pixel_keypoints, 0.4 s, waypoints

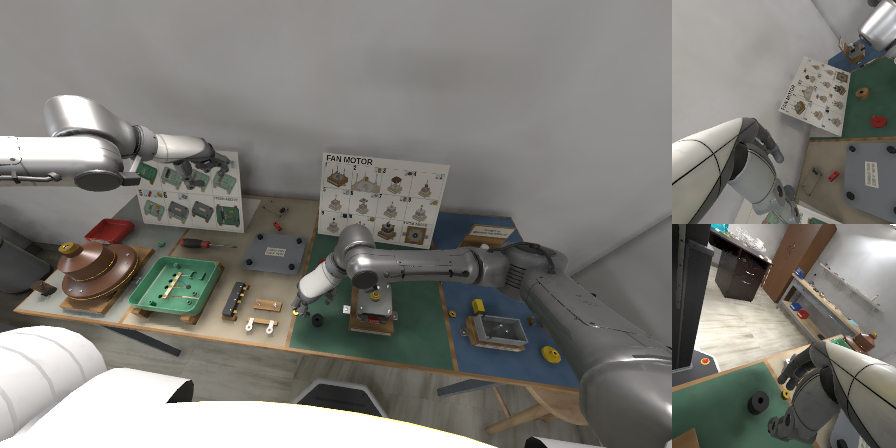R -52 225 613, -3 67 74, -92 28 -28, 46, tips 13 19 134, 25 82 135, 7 82 135, -11 44 71. L -315 -112 569, -4 43 90, -78 55 -30, 21, tips 16 -25 122, 17 -77 124, 7 -47 80, -11 -44 71. Base. Head 7 49. Camera 685, 0 -66 -75

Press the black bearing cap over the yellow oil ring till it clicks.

R478595506491617505469631505t500500500r500500500 L350380500368440498385426502t500500500i500500500m500500499r500500500 B500500500
